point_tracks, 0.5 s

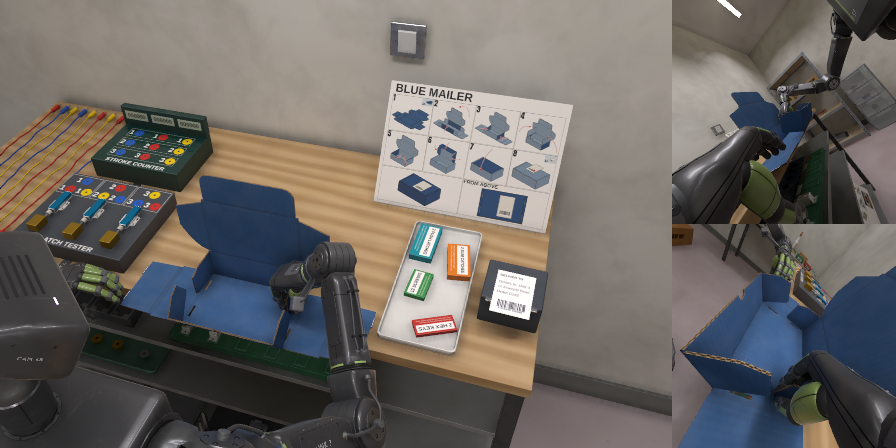R -93 176 1304, 4 70 72, -87 -33 37, 0, tips 14 41 124, 21 54 125, 4 54 125, -12 53 122, -25 52 109. L -503 176 1342, 70 56 44, -71 49 51, 79, tips 15 0 124, 21 -94 125, 4 -94 125, -12 -95 122, -28 -96 107. Base. Camera 1868, -3 -74 -67
0: (284.7, 270.3, 1.218)
1: (294.4, 308.9, 1.300)
2: (286.4, 305.2, 1.308)
3: (0.014, 0.041, 0.124)
4: (0.021, 0.054, 0.125)
5: (0.004, 0.054, 0.125)
6: (-0.012, 0.053, 0.122)
7: (-0.025, 0.052, 0.109)
10: (51.4, 275.7, 1.290)
11: (89.9, 314.3, 1.368)
12: (113.7, 295.0, 1.317)
13: (0.015, 0.000, 0.124)
14: (0.021, -0.094, 0.125)
15: (0.004, -0.094, 0.125)
16: (-0.012, -0.095, 0.122)
17: (-0.028, -0.096, 0.107)
base: (0.000, 0.000, 0.000)

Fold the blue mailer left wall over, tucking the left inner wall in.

0: (286.1, 277.0, 1.234)
1: (295.5, 316.4, 1.313)
2: (287.6, 312.8, 1.320)
3: (0.017, 0.047, 0.122)
4: (0.021, 0.051, 0.124)
5: (0.004, 0.053, 0.124)
6: (-0.013, 0.051, 0.121)
7: (-0.027, 0.051, 0.109)
10: (61.4, 301.5, 1.354)
11: (108.1, 334.0, 1.417)
12: (120.5, 311.3, 1.356)
13: (0.015, 0.001, 0.124)
15: (0.004, -0.093, 0.125)
17: (-0.028, -0.095, 0.107)
